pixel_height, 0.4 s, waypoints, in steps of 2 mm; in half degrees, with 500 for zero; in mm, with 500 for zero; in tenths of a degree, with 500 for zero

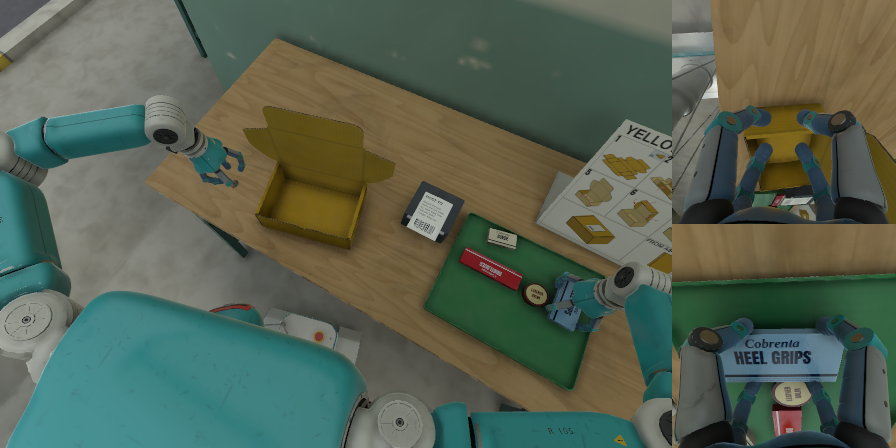R 520 798 118, 0 100 1, -98 0 -21, 78, tips 0 -48 123, 49 0 123, 0 43 123, -44 0 123. L -284 680 418, 23 97 5, -46 6 89, 40, tips 0 26 123, 26 0 123, 0 -27 123, -26 0 123. Base. Camera 1632, -3 92 38, 100 4 0

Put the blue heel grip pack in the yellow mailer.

R559286451500519500485t500513498i477500497m500480496r520500496 L229173476500500500501t500500500i500500500m500500500r500500500 B499500500
